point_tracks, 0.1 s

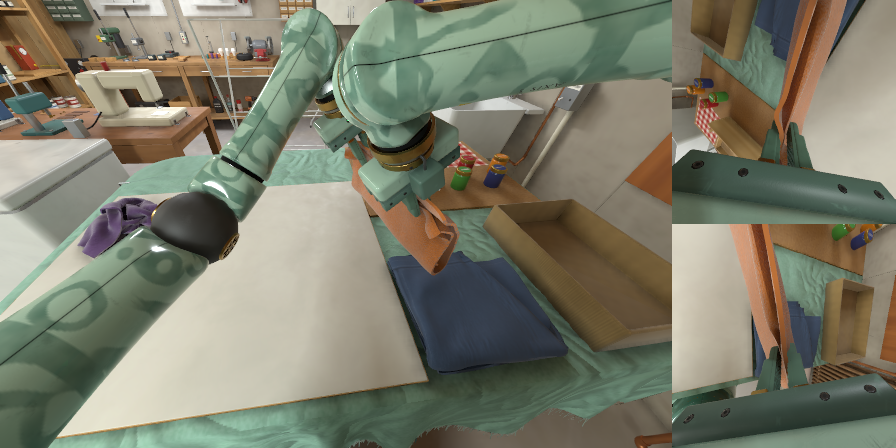R 129 -30 358, 42 45 79, 79 -60 -8, 10. L 65 -134 474, 46 52 72, -80 59 8, 10. Base. Head 0 42. Camera 1300, 0 -74 -67
0: (403.4, 149.3, 0.263)
1: (410.0, 209.4, 0.359)
2: (425.8, 197.6, 0.357)
10: (340.9, 105.9, 0.388)
11: (360.7, 162.2, 0.475)
12: (372.6, 153.2, 0.473)
base: (0.000, 0.000, 0.000)
head: (-0.001, 0.732)

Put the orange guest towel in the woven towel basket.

0: (405.3, 149.3, 0.262)
1: (412.5, 208.7, 0.358)
2: (426.1, 198.7, 0.356)
10: (341.9, 105.6, 0.387)
11: (362.2, 161.4, 0.475)
12: (372.5, 153.7, 0.472)
base: (0.009, -0.061, -0.038)
